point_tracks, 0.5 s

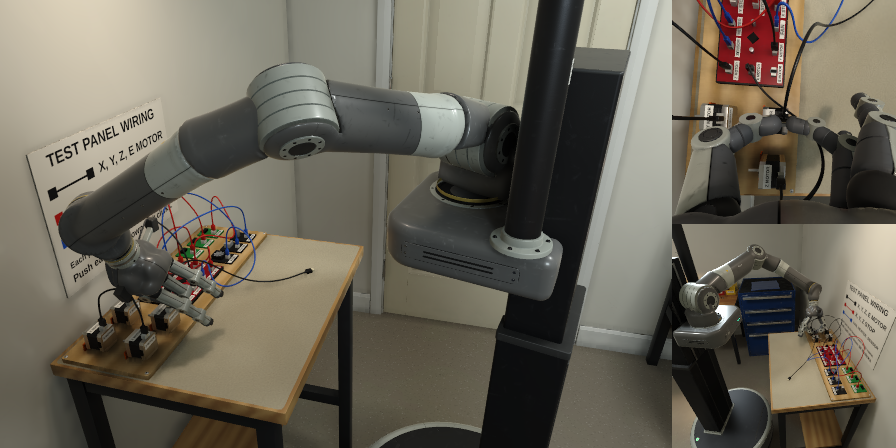R -338 152 1068, 17 55 82, 97 8 -25, 5, tips 0 -15 158, 30 95 176, 0 13 161, -30 94 176. Base. Camera 694, -1 -89 -45
0: (138.6, 269.7, 0.970)
1: (161.2, 297.8, 1.071)
2: (172.1, 299.1, 1.065)
3: (0.000, -0.015, 0.158)
4: (0.030, 0.095, 0.176)
5: (0.000, 0.013, 0.161)
6: (-0.030, 0.094, 0.176)
base: (0.000, 0.000, 0.000)

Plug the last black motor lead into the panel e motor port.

0: (147.3, 257.2, 0.983)
1: (160.5, 300.0, 1.062)
2: (169.4, 301.6, 1.057)
3: (0.000, -0.004, 0.151)
4: (0.030, 0.094, 0.176)
5: (0.000, -0.006, 0.149)
6: (-0.030, 0.094, 0.177)
base: (0.000, 0.000, 0.001)
